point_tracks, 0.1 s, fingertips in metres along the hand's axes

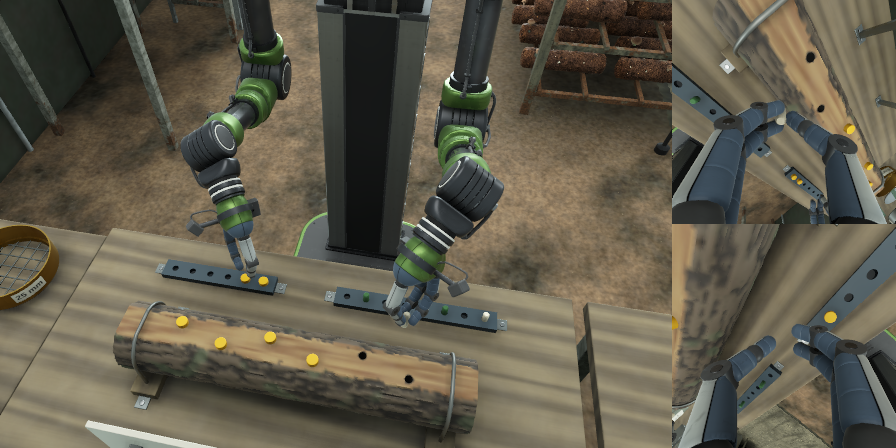R -169 79 986, 10 83 55, -47 -45 76, 18, tips 0 -18 145, 12 17 146, -12 17 147. L 114 149 850, -12 81 57, -78 28 -56, 0, tips 0 10 145, 12 -8 147, -12 -7 146. Base. Camera 945, -2 -63 -78
0: (233.1, 211.9, 0.920)
1: (249.7, 269.8, 0.972)
2: (243.1, 259.7, 1.001)
3 thumb: (0.000, -0.018, 0.145)
4 index: (0.012, 0.017, 0.146)
5 middle: (-0.012, 0.017, 0.147)
10: (420.2, 257.5, 0.781)
11: (400.2, 316.2, 0.844)
12: (409.0, 311.5, 0.856)
13 thumb: (0.000, 0.010, 0.145)
14 index: (0.012, -0.008, 0.147)
15 middle: (-0.012, -0.007, 0.146)
base: (0.000, 0.000, 0.000)

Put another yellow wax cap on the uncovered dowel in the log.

0: (229.0, 217.8, 0.960)
1: (243.6, 269.2, 1.025)
2: (237.9, 257.5, 1.052)
5 middle: (-0.012, 0.017, 0.146)
10: (388.7, 279.5, 0.751)
11: (371.2, 333.6, 0.824)
12: (381.0, 328.5, 0.833)
13 thumb: (0.000, 0.008, 0.145)
14 index: (0.012, -0.006, 0.146)
15 middle: (-0.012, -0.006, 0.146)
